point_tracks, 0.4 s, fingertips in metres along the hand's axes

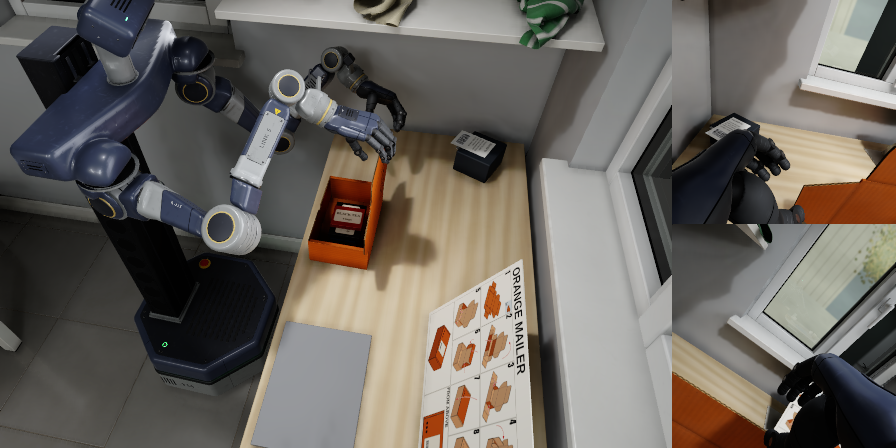R 86 -155 1079, 38 66 65, 90 -10 -43, 41, tips 15 19 125, 21 75 125, 4 75 126, -13 76 121, -28 78 109. L 137 -263 1348, 12 99 -1, -99 12 -2, 43, tips 15 -19 124, 21 -76 125, 4 -78 125, -13 -77 121, -28 -79 109. Base. Camera 1872, -1 -65 -76
0: (354.8, 107.4, 1.001)
1: (361.7, 154.2, 1.092)
2: (387.7, 149.8, 1.065)
3 thumb: (0.015, 0.019, 0.125)
4 index: (0.021, 0.075, 0.125)
5 middle: (0.004, 0.075, 0.126)
6 ring: (-0.013, 0.076, 0.121)
7 little: (-0.028, 0.078, 0.109)
10: (380.0, 82.9, 1.349)
11: (374.0, 128.0, 1.348)
12: (397.0, 125.2, 1.349)
13 thumb: (0.015, -0.019, 0.124)
14 index: (0.021, -0.076, 0.125)
15 middle: (0.004, -0.078, 0.125)
16 ring: (-0.013, -0.077, 0.121)
17 little: (-0.028, -0.079, 0.109)
base: (0.000, 0.000, 0.000)

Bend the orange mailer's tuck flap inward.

0: (354.9, 107.5, 1.001)
1: (361.7, 154.3, 1.092)
2: (387.9, 149.8, 1.066)
6 ring: (-0.013, 0.075, 0.121)
10: (383.7, 83.9, 1.353)
11: (380.3, 127.6, 1.342)
12: (397.8, 125.9, 1.346)
13 thumb: (0.015, -0.025, 0.123)
14 index: (0.021, -0.071, 0.125)
15 middle: (0.004, -0.075, 0.125)
16 ring: (-0.013, -0.076, 0.121)
17 little: (-0.028, -0.078, 0.109)
